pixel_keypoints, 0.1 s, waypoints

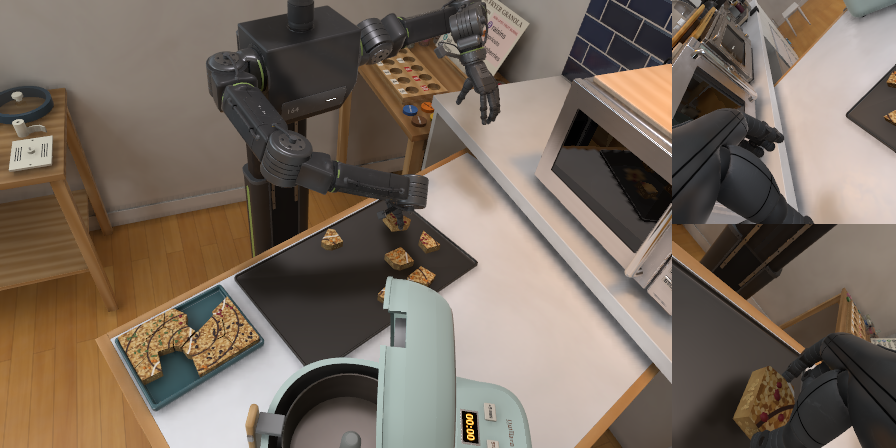R 156 -17 1341, 15 66 74, -31 -68 67, 34, tips 13 7 105, 13 70 106, 6 37 56, -8 34 51, -18 33 45. L 342 -284 1288, -6 71 70, -53 -62 58, 81, tips 13 10 103, 18 -89 104, 3 -90 105, -11 -90 102, -24 -88 86. Base. Camera 991, 5 -70 -71

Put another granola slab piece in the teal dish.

R528447478535506480532490475t500507500i500494500m500500499r500500500l500500500 L646264499621316499648345499 B500500500
